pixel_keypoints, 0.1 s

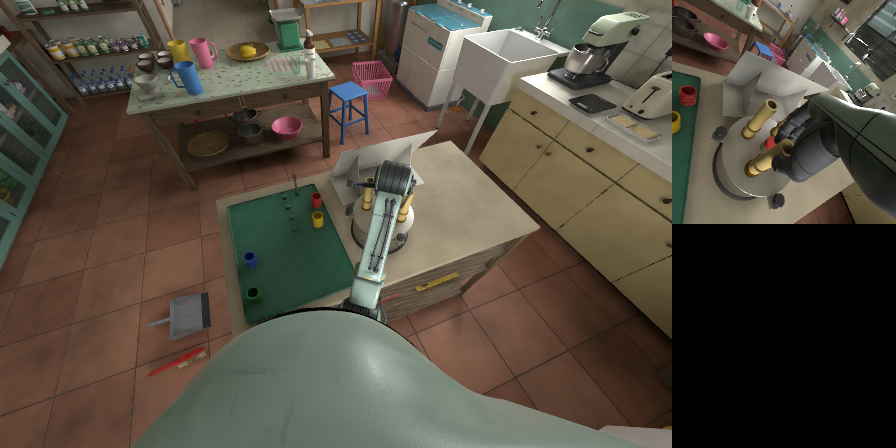R 150 -76 811, 3 55 83, 29 -80 52, 21, tips 19 35 148, 31 73 150, 8 77 149, -13 52 68. Base. Head -9 54. Camera 1653, 0 -59 -81

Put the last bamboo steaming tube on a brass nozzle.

R550425506544470510546460500t503528490i497486495m499487495r500500500 B500500500 E500500
